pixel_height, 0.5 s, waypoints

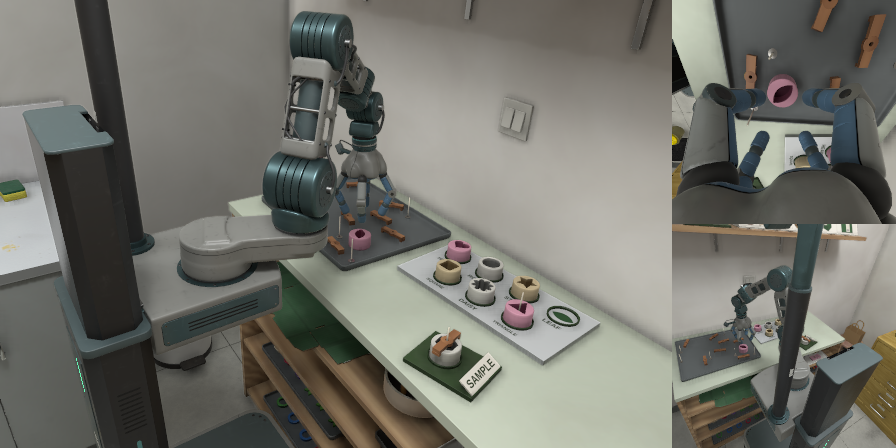R 89 598 1217, 4 100 -3, 99 -5 -13, 71, tips 0 -45 157, 45 0 157, 0 45 158, -45 0 158. Base. Camera 713, 1 47 88, 100 -3 0

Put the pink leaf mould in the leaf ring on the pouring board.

R360214095500500500501i500500500m500500500r500500500 B500500500
